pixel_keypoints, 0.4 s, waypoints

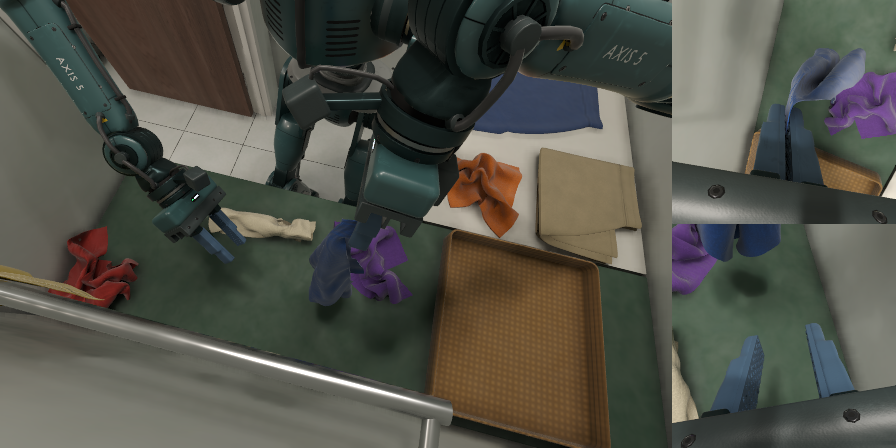R -185 41 547, 54 72 45, -24 64 -73, 35. L 27 11 324, -25 63 73, 18 -71 68, 2. Base. Camera 1530, 5 -36 -93

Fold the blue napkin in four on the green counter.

R345457500403518500388550500 L573373499526505495523524505
